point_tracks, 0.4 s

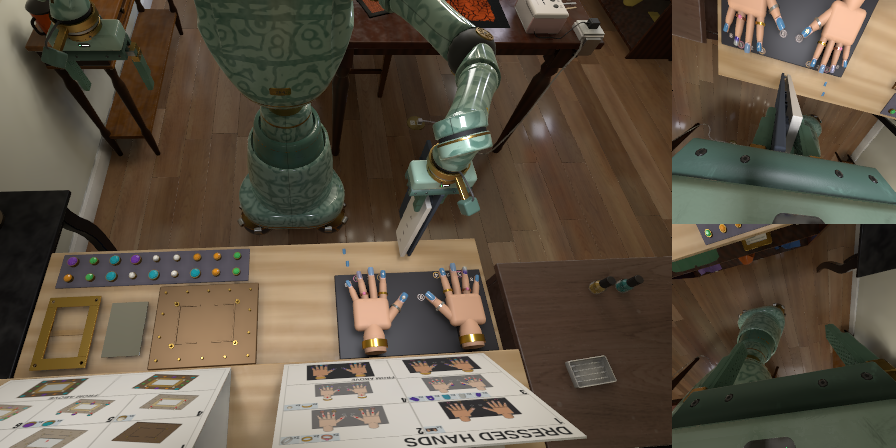R -427 -276 744, -4 42 91, -100 4 -7, 110. L 180 -39 763, -6 46 89, -99 5 -9, 24. Base. Camera 1682, 5 -47 -88
0: (81.8, 27.1, 0.636)
1: (150.4, 81.1, 0.749)
2: (81.4, 81.8, 0.740)
10: (443.2, 168.5, 0.657)
11: (414.1, 204.0, 0.762)
12: (435.4, 202.9, 0.765)
base: (0.000, 0.000, 0.000)

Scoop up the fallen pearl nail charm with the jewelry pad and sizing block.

0: (81.7, 26.7, 0.636)
1: (150.3, 80.7, 0.749)
2: (81.4, 81.5, 0.740)
10: (444.1, 169.9, 0.654)
11: (417.5, 205.1, 0.759)
12: (434.2, 204.3, 0.762)
